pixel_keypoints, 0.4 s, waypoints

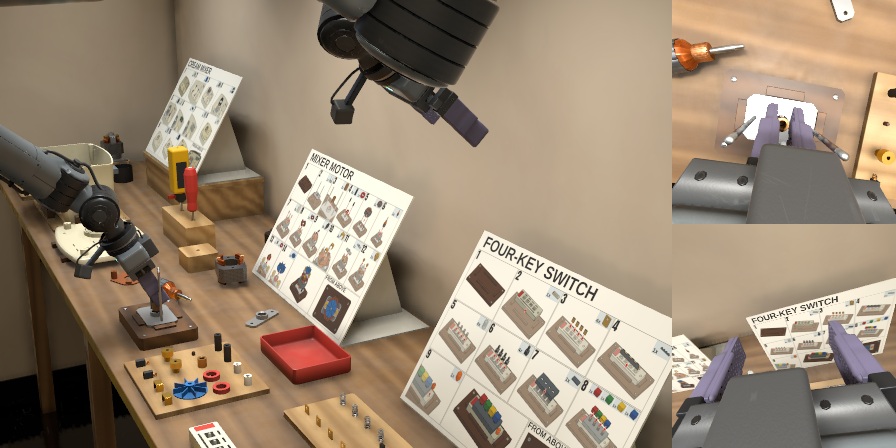R 154 -134 1189, 66 51 55, 42 37 -83, 94. L -334 134 1704, 41 78 48, 45 28 -85, 15. Base. Camera 720, 0 -95 -31

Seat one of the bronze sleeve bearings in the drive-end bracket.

R559264500 L289534501324611503321603499 B500499501
